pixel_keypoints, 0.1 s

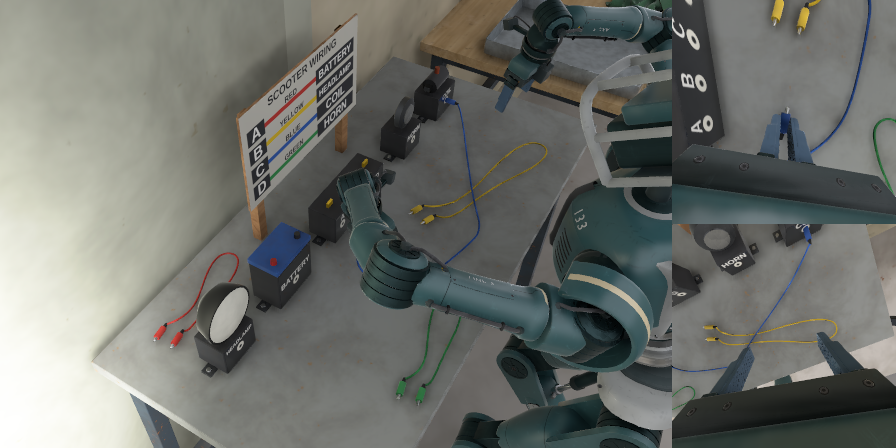R 388 -281 1505, -15 56 82, 68 -54 50, 88. L 88 37 1444, 24 50 83, 65 56 -52, 11. Base. Camera 1133, 0 -68 -73

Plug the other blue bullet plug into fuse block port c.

R696245500 L528474502544525501539517498 B500500500
